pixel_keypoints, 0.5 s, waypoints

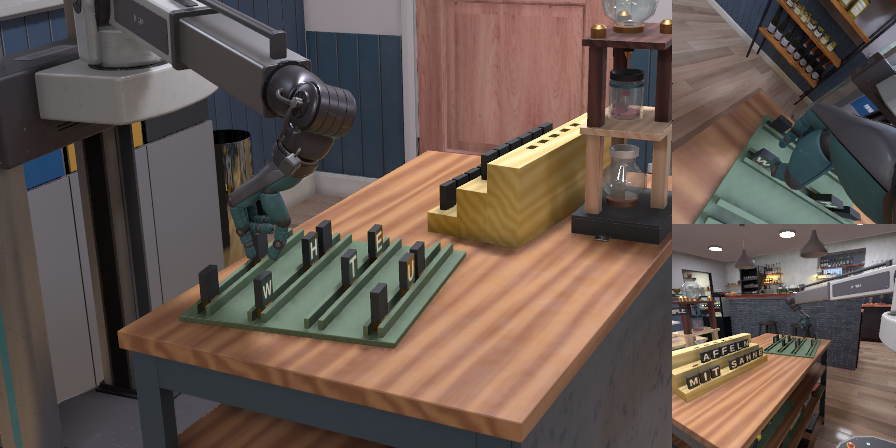R -106 37 1590, 9 95 31, -92 -4 40, 6, tips 15 29 121, 15 65 123, 6 36 86, -9 31 78, -18 32 70. Camera 664, -5 -94 -33

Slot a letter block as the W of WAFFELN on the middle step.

R417431504436552503417550504t500498500i500501500m500500501r500500500l500501500
